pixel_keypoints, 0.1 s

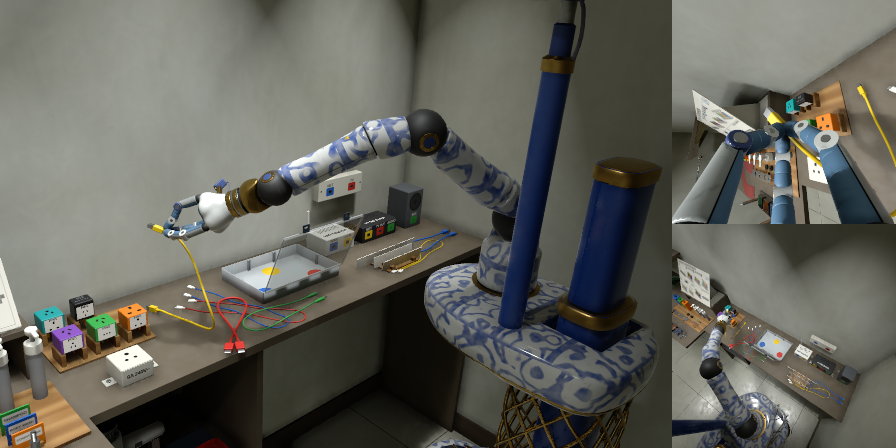R -356 12 1293, -92 34 21, 38 91 18, 0, tips 0 -6 146, 7 3 147, -8 3 148. Base. Camera 1556, 5 -93 -36

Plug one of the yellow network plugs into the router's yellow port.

R386473499334488497338506498t500506497i489494493m511496494 B500500500
